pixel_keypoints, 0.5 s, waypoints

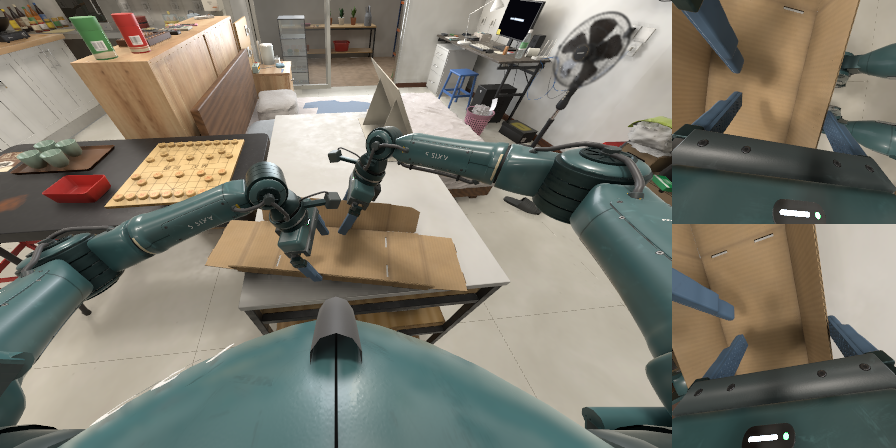R 24 -26 591, -36 66 66, 10 -68 73, 110. L -36 64 509, 36 60 71, -10 78 -61, 110. Base. Head 0 48. Camera 506, 0 -67 -74

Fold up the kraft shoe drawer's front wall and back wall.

R531436477505518404508483454 L454481528482551583488476516 B500500500
